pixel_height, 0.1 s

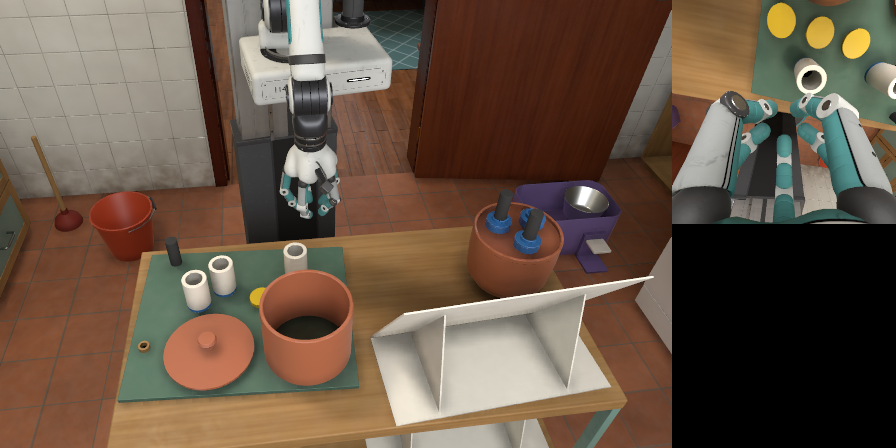R -38 734 865, 1 100 0, -81 1 58, 33, tips 0 -25 146, 23 -7 146, 14 20 146, -14 20 146, -23 -7 146. Base. Camera 922, 1 67 74, 100 -1 0

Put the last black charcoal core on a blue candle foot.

R286208175501514501501t500500500i500500500m500500500r500500500l500500500 B500500500
